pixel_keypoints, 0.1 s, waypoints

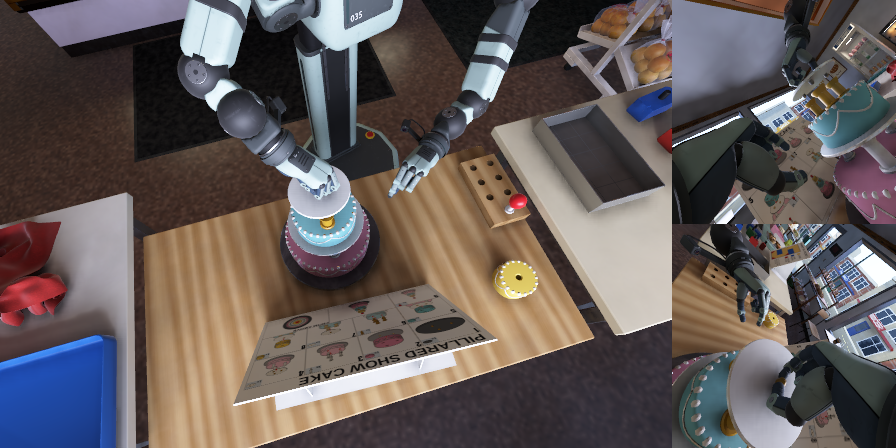R -32 -64 602, 9 46 88, 92 30 -25, 2, tips 15 28 90, 16 47 91, 5 37 52, -8 36 47. L 127 -72 684, -48 78 40, 35 -25 90, 21, tips 13 -16 104, 13 -62 105, 5 -37 62, -8 -34 55. Base. Camera 799, -5 -40 -91

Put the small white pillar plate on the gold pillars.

R474393516481452512488455514t500504498i500496498m500500501r500500500 L589378500558448496555452505t500500500i500501500m500500500r500500500 B500500500
